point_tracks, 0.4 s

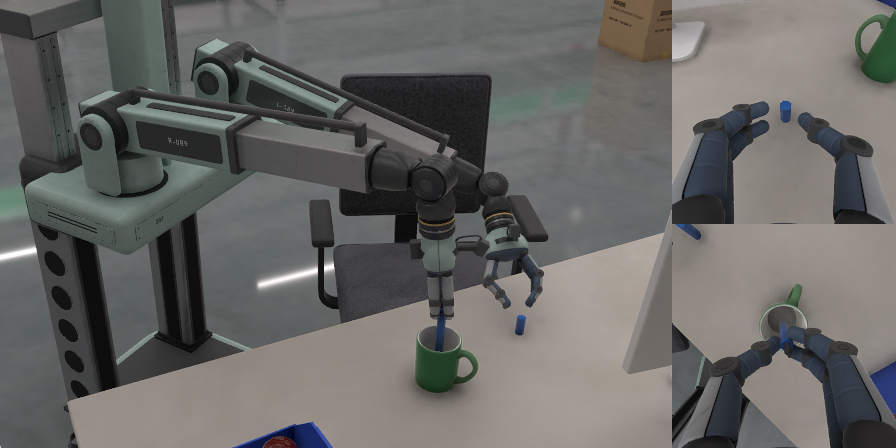R 181 144 1371, 10 89 45, -7 46 -89, 5, tips 0 -11 146, 12 11 147, -12 9 146. L 358 148 1571, 13 90 -42, -99 10 -8, 31, tips 0 24 146, 12 -24 146, -12 -24 146. Camera 975, 1 -86 -50
0: (437.1, 245.4, 1.317)
1: (440.1, 302.6, 1.381)
2: (440.7, 310.5, 1.360)
3: (0.000, -0.011, 0.146)
4: (0.012, 0.011, 0.147)
5: (-0.012, 0.009, 0.146)
10: (503.5, 242.7, 1.622)
11: (504.0, 299.4, 1.569)
12: (529.4, 296.5, 1.573)
13: (0.000, 0.024, 0.146)
14: (0.012, -0.024, 0.146)
15: (-0.012, -0.024, 0.146)

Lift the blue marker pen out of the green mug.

0: (403.9, 208.3, 1.301)
1: (407.1, 268.1, 1.365)
2: (409.3, 274.0, 1.347)
3: (0.000, -0.007, 0.144)
4: (0.012, 0.008, 0.146)
5: (-0.012, 0.008, 0.146)
10: (501.0, 252.8, 1.634)
11: (506.4, 305.8, 1.567)
12: (528.2, 302.0, 1.568)
13: (0.000, 0.021, 0.145)
14: (0.012, -0.021, 0.146)
15: (-0.012, -0.021, 0.146)
